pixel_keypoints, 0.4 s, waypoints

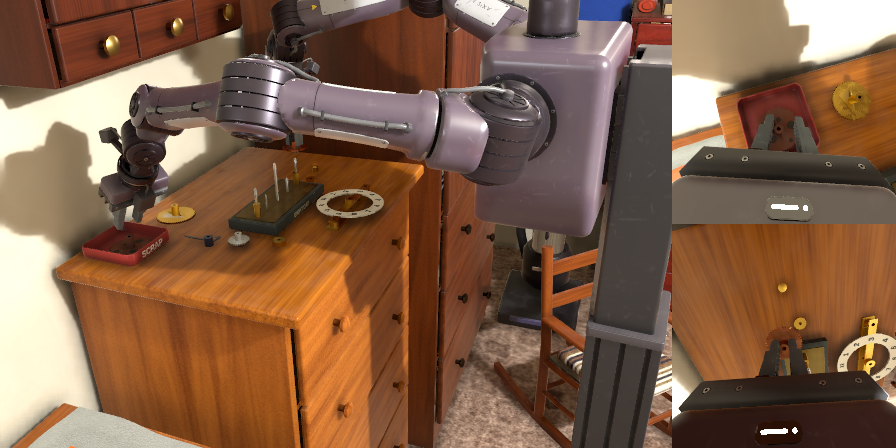R -95 -192 1492, 4 90 43, 88 17 -44, 13. L -391 -10 1237, -35 60 72, 71 -33 62, 28. Base. Camera 574, -4 -90 -43

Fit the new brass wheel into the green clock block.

R454295501455372499462373503 L345382599345437592325448594 B500500500
